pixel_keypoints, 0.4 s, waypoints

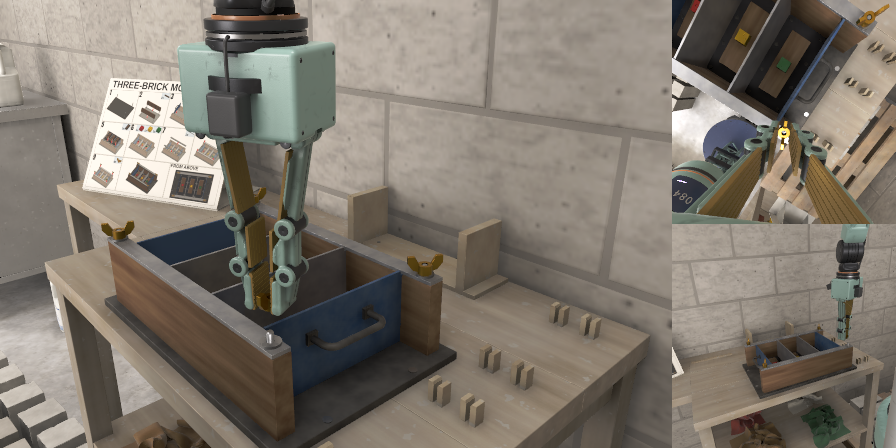R -68 64 611, 0 93 37, 91 15 -38, 17. Base. Camera 448, -2 -94 -35

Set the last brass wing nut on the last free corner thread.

R429445476422611472446619475 B500500500
